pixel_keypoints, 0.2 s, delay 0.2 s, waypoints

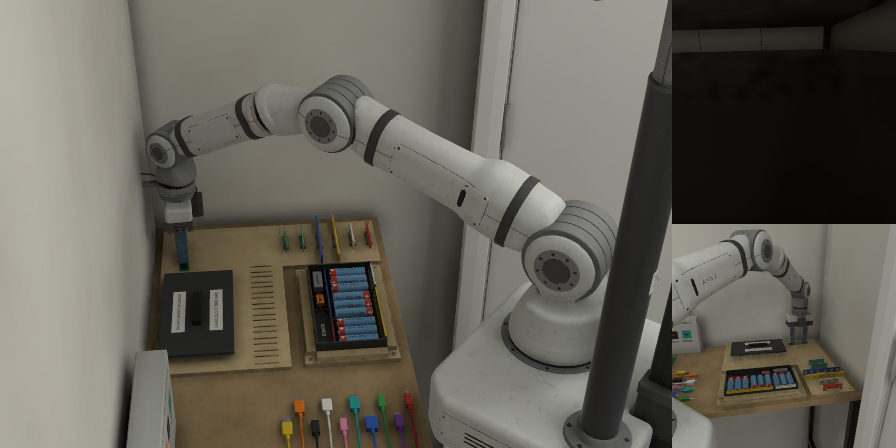R -289 46 1850, -1 83 56, -16 -55 82, 45. Base. Camera 1102, 0 -83 -56

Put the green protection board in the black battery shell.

R341454500347539510346530490 B500500500
